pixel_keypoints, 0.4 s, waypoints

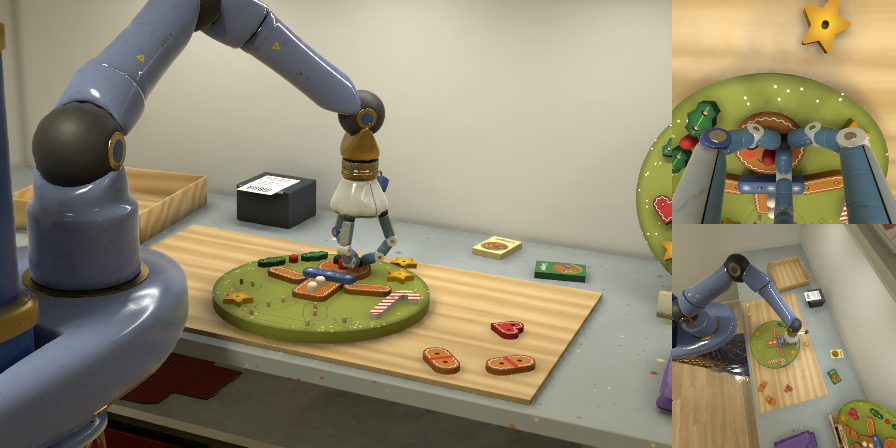R 35 66 1807, -2 95 30, 57 26 -78, 10, tips 0 -13 132, 12 6 132, -11 6 132. Base. Camera 650, 2 -95 -30

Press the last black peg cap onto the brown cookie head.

R522462502517564499524569504t500511492i483491486m515491487 B500500500
